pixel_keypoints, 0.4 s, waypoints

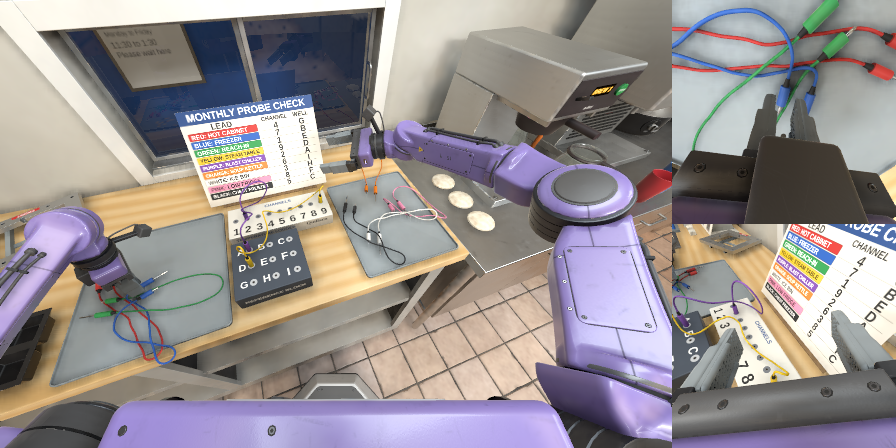R -20 -193 630, -93 4 36, 13 -88 46, 94. L -496 154 561, -8 68 73, -71 -55 44, 19. Base. Head 0 52. Camera 595, 0 -62 -78

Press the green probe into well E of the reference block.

R534384502488418502495372502 L280563559306593551312608552 B500500500 E500499
